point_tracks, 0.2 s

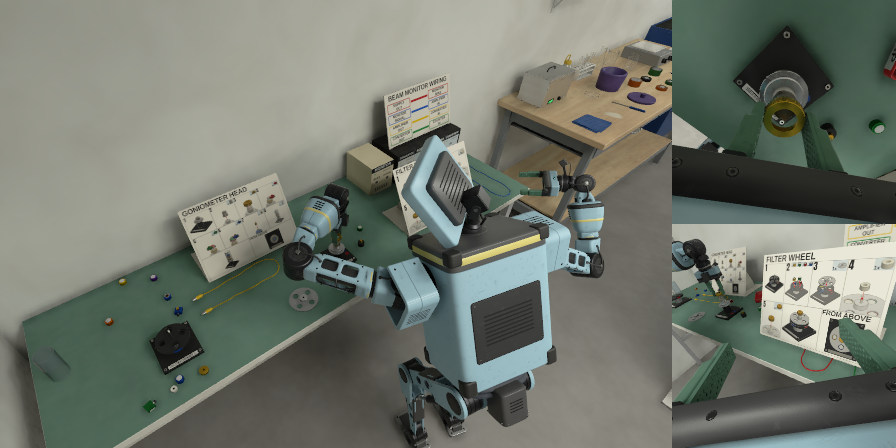R 742 -162 1594, -94 -4 34, 29 -65 71, 110. L 3 48 1580, 1 73 68, 31 -65 70, 39. Base. Camera 1236, -1 -74 -68
0: (556.1, 182.4, 1.553)
1: (522.8, 191.9, 1.548)
2: (521.3, 173.0, 1.640)
10: (335.6, 212.4, 1.498)
11: (338.1, 230.3, 1.600)
12: (333.3, 240.4, 1.559)
base: (0.000, 0.000, 0.000)

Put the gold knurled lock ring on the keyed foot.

0: (556.1, 182.4, 1.553)
1: (522.8, 191.9, 1.548)
2: (521.4, 173.0, 1.640)
10: (335.6, 213.4, 1.502)
11: (337.6, 232.3, 1.599)
12: (333.8, 240.3, 1.567)
